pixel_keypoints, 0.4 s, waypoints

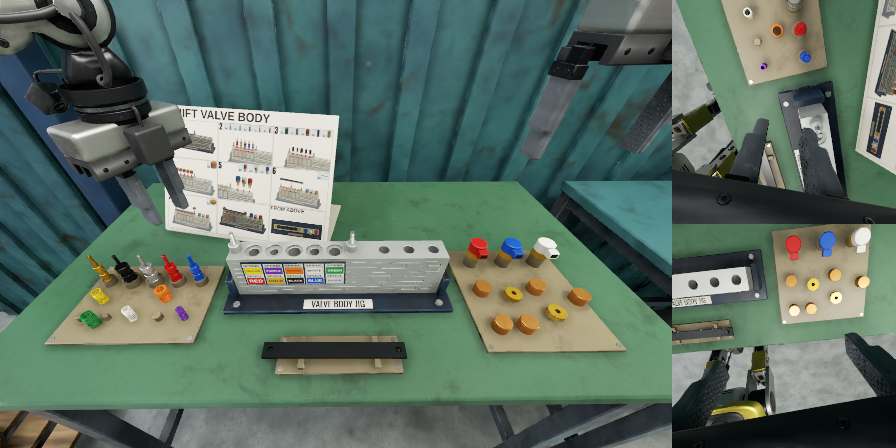R 263 -86 272, 0 77 64, 99 -9 11, 110. L -230 -23 351, 0 77 64, 44 -57 69, 30. Base. Head -8 40. Camera 441, 0 -77 -64

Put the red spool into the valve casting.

R846148500 L284443835327516765312545781
